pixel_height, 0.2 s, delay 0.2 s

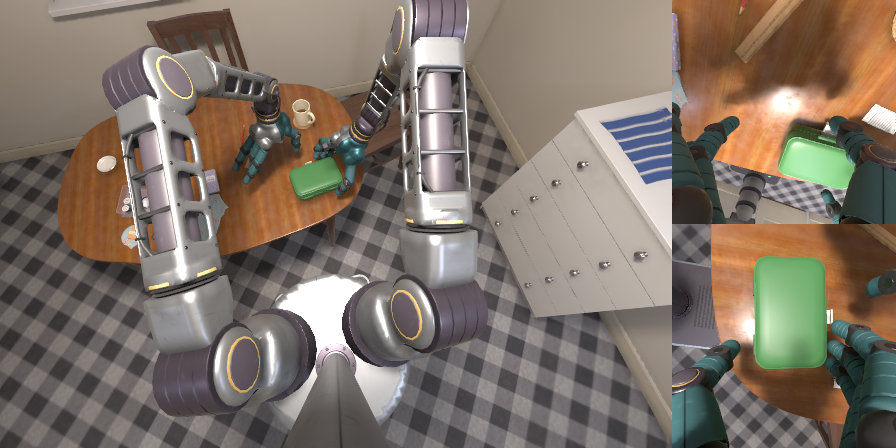R -17 1070 647, -42 90 -9, -37 -8 93, 154, tips 0 -93 232, 37 90 235, 0 90 235, -37 90 235. L -245 1036 692, -7 100 -5, 79 8 60, 159, tips 0 95 232, 37 -164 206, 0 -92 235, -37 -161 210. Camera 1155, 0 93 36, 100 0 0

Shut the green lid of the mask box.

R331171077500500500501t500500500i500500500m500501500r500500500 L276156119500500500501t500500500i500500500m500500500r500495495
